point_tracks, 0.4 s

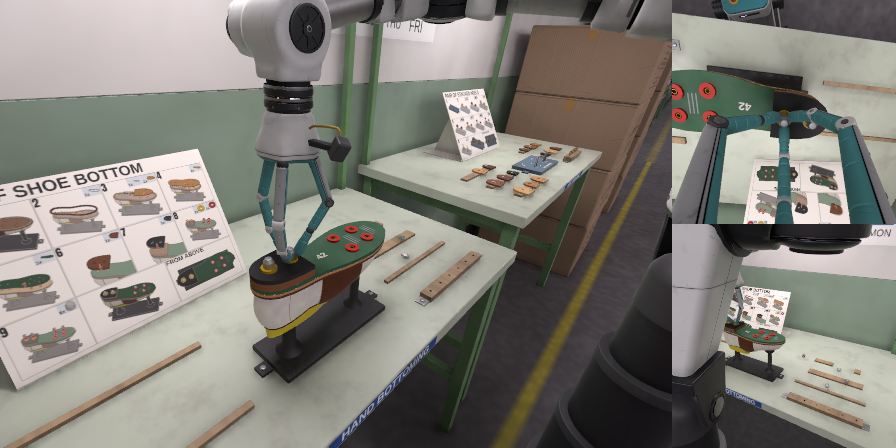R -69 39 521, -5 89 45, -92 13 -37, 11, tips 0 -12 199, 11 6 199, -10 6 200. Base. Camera 482, 5 -89 -45
0: (288.2, 172.8, 0.466)
1: (298.6, 247.7, 0.527)
2: (278.7, 251.0, 0.515)
3: (0.000, -0.012, 0.199)
4: (0.011, 0.006, 0.199)
5: (-0.010, 0.006, 0.200)
base: (0.000, 0.000, 0.000)

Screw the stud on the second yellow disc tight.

0: (288.0, 172.8, 0.466)
1: (295.2, 250.5, 0.519)
2: (282.4, 248.4, 0.522)
3: (0.000, -0.001, 0.195)
4: (-0.003, -0.003, 0.193)
5: (0.003, -0.002, 0.194)
